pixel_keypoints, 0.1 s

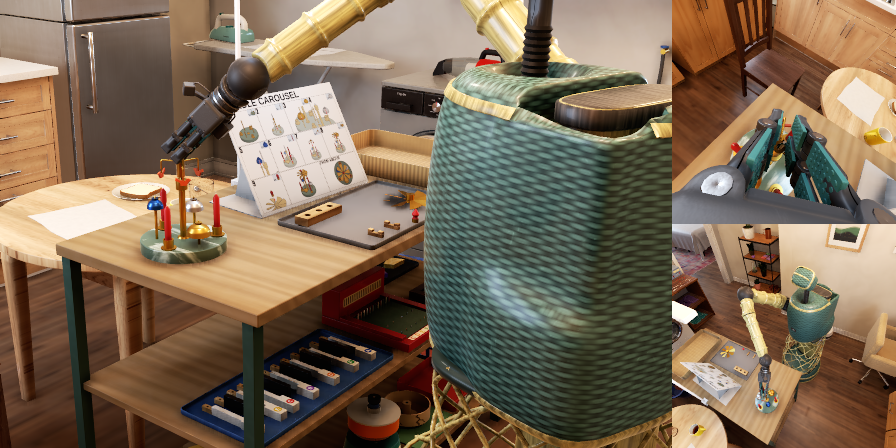R -339 -160 1883, -70 59 41, 27 -31 91, 15. Base. Camera 708, 2 -94 -33

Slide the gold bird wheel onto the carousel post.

R377337501340392505344388497 B500500500
